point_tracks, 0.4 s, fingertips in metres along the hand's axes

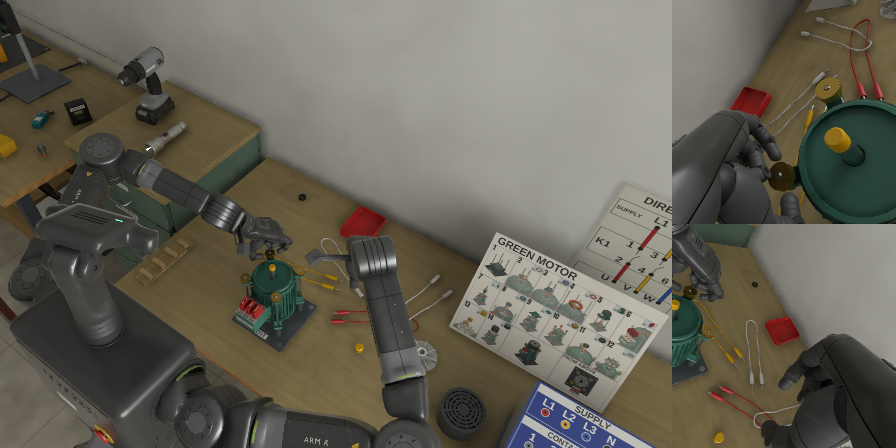R 37 107 1076, -6 66 75, -2 -75 66, 20, tips 15 22 124, 15 71 125, 7 44 74, -10 40 66, -21 39 60. L -171 83 1321, -6 66 75, -91 27 -31, 20, tips 17 -22 106, 17 -72 108, 7 -44 74, -10 -40 66, -22 -39 59. Base. Camera 1225, 5 -66 -75
0: (357.3, 237.5, 0.986)
1: (352.6, 281.5, 1.062)
2: (351.9, 265.9, 1.089)
3 thumb: (0.015, 0.022, 0.124)
4 index: (0.015, 0.071, 0.125)
5 middle: (0.007, 0.044, 0.074)
6 ring: (-0.010, 0.040, 0.066)
7 little: (-0.021, 0.039, 0.060)
10: (267.5, 224.6, 1.231)
11: (261.9, 257.1, 1.315)
12: (276.6, 252.5, 1.327)
13 thumb: (0.017, -0.022, 0.106)
14 index: (0.017, -0.072, 0.108)
15 middle: (0.007, -0.044, 0.074)
16 ring: (-0.010, -0.040, 0.066)
17 little: (-0.022, -0.039, 0.059)
base: (0.000, 0.000, 0.000)

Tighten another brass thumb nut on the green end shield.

0: (357.4, 237.6, 0.985)
1: (352.6, 281.5, 1.062)
2: (351.9, 265.9, 1.089)
3 thumb: (0.016, 0.022, 0.124)
10: (267.6, 224.7, 1.231)
11: (263.6, 256.6, 1.316)
12: (275.0, 253.1, 1.326)
13 thumb: (0.018, -0.027, 0.106)
14 index: (0.017, -0.063, 0.108)
16 ring: (-0.010, -0.041, 0.065)
17 little: (-0.021, -0.039, 0.058)
